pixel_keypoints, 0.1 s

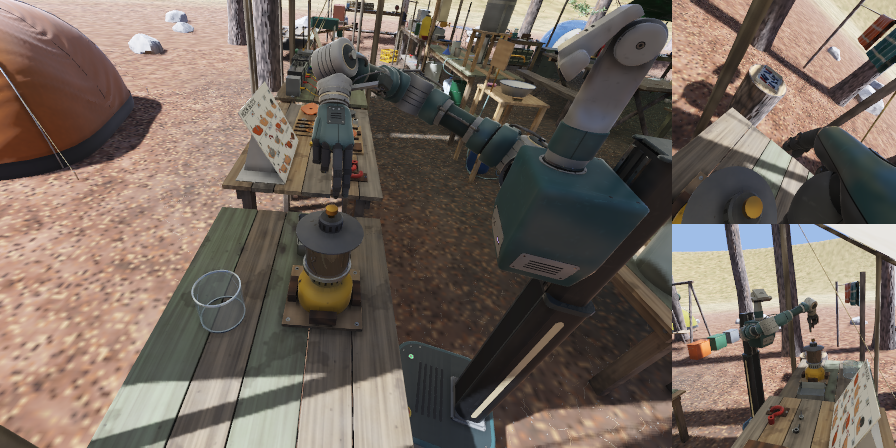R 5 -96 617, -7 81 58, 6 59 -81, 96, tips 15 -12 123, 24 105 124, 6 106 125, -10 40 67, -21 39 60. Camera 1441, 8 -78 -62

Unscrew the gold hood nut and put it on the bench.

R507344486499411492502454496t500500500i499500500m500500500r500500500l500500500
